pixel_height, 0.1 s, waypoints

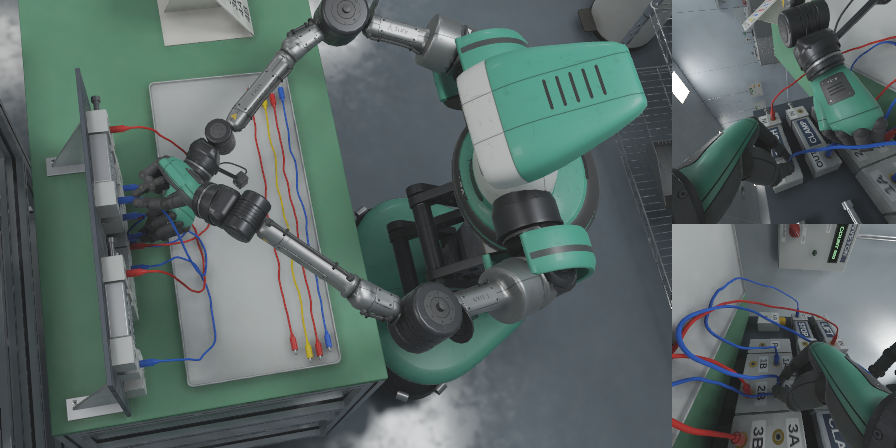R -151 1482 539, -79 49 -36, 19 -36 -91, 0, tips 18 37 125, 17 55 126, 7 44 67, -10 42 59, -22 40 54. L -151 1330 548, -84 52 -17, 19 0 -98, 0, tips 15 -37 125, 16 -53 126, 7 -45 62, -10 -43 56, -22 -42 51. Base. Camera 1592, 12 93 36, 99 -13 0

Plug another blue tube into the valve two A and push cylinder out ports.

R137229110500501501500t498508498i501491497m500500500r500500500l500500500 L138195259500501500501t501486495i502515494m500501500r500500500l500500500 B500500500
